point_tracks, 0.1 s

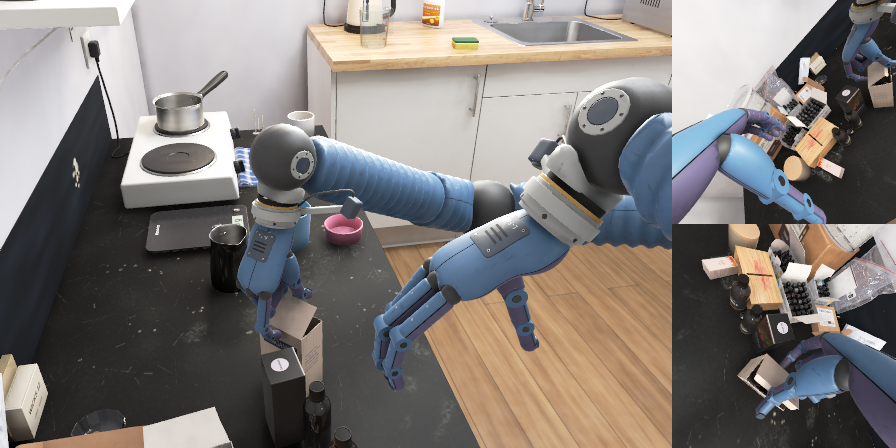R -64 126 822, 21 65 73, -52 70 -48, 40, tips 15 5 144, 15 84 142, 6 36 69, -9 34 61. L 118 118 523, -1 86 52, 98 -10 17, 116, tips 15 27 139, 23 -111 142, 6 -111 142, -11 -111 137. Camera 1455, 1 -85 -52
0: (267.2, 259.5, 0.735)
1: (302.7, 293.4, 0.836)
2: (279.9, 325.0, 0.808)
3: (0.015, 0.005, 0.144)
4: (0.015, 0.084, 0.142)
5: (0.006, 0.036, 0.069)
6: (-0.009, 0.034, 0.061)
10: (478.6, 241.9, 0.461)
11: (527.8, 339.8, 0.535)
12: (390.6, 359.6, 0.511)
13: (0.015, 0.027, 0.139)
14: (0.023, -0.111, 0.142)
15: (0.006, -0.111, 0.142)
16: (-0.011, -0.111, 0.137)

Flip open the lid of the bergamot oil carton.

0: (273.7, 251.2, 0.741)
1: (303.4, 293.1, 0.839)
2: (278.2, 322.4, 0.805)
3: (0.015, 0.004, 0.144)
4: (0.015, 0.085, 0.142)
10: (478.7, 242.0, 0.460)
11: (527.8, 340.0, 0.534)
12: (390.5, 359.7, 0.511)
